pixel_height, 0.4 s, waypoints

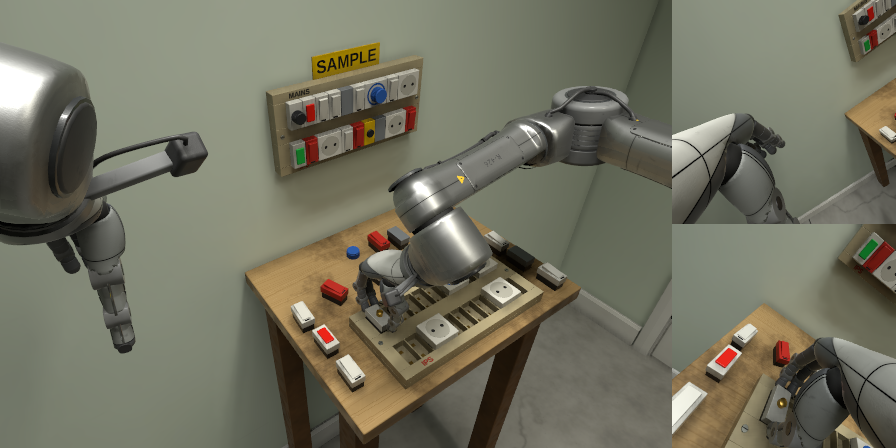R 58 562 504, -1 100 -1, -53 0 85, 40, tips 14 22 134, 26 77 135, 7 78 135, -11 46 60. L -210 291 295, 0 100 0, 56 0 -83, 104, tips 9 10 133, 25 -112 135, 6 -113 135, -11 -113 131. Base. Camera 605, -1 60 80, 100 2 0

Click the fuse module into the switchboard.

R378317034502500496485t503533490i497483496m499485495r500500500 L114288315500500500500 B500500500
